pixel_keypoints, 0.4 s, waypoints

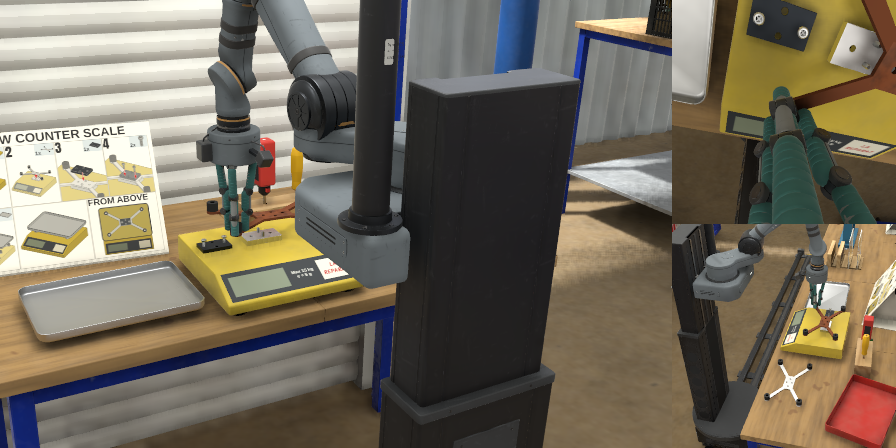R -198 3 1657, -2 93 37, 2 -37 93, 22. Base. Camera 768, 3 -93 -37

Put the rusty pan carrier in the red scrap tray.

R401414501401503507402497495 B500400500
